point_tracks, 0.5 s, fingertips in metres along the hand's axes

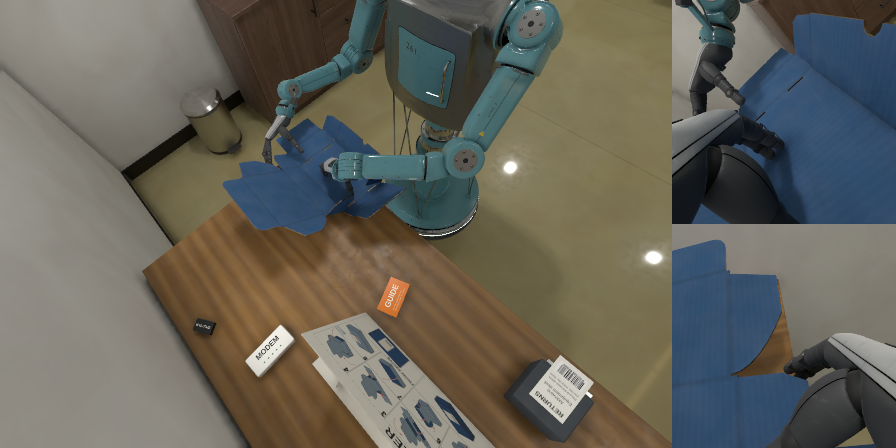R -173 -230 1205, 40 90 17, -92 40 6, 96, tips 15 -12 123, 21 106 124, 4 106 125. L 10 -138 1148, 13 46 88, 65 63 -42, 96, tips 15 12 123, 22 -106 124, 4 -106 125. Base. Camera 960, -14 -46 -88
0: (269.5, 122.8, 1.185)
1: (300.0, 149.0, 1.202)
2: (269.3, 162.8, 1.209)
3 thumb: (0.015, -0.012, 0.123)
4 index: (0.021, 0.106, 0.124)
5 middle: (0.004, 0.106, 0.125)
10: (333.1, 158.1, 1.042)
11: (350.0, 191.3, 1.123)
12: (326.7, 170.8, 1.172)
13 thumb: (0.015, 0.012, 0.123)
14 index: (0.022, -0.106, 0.124)
15 middle: (0.004, -0.106, 0.125)
base: (0.000, 0.000, 0.000)

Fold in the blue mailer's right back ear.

0: (282.5, 116.9, 1.192)
1: (314.4, 140.8, 1.212)
2: (284.8, 156.2, 1.194)
3 thumb: (0.016, -0.012, 0.123)
4 index: (0.021, 0.105, 0.125)
5 middle: (0.004, 0.106, 0.126)
10: (333.6, 159.9, 1.049)
11: (350.6, 192.8, 1.130)
12: (327.5, 172.4, 1.180)
13 thumb: (0.016, 0.012, 0.123)
15 middle: (0.004, -0.107, 0.125)
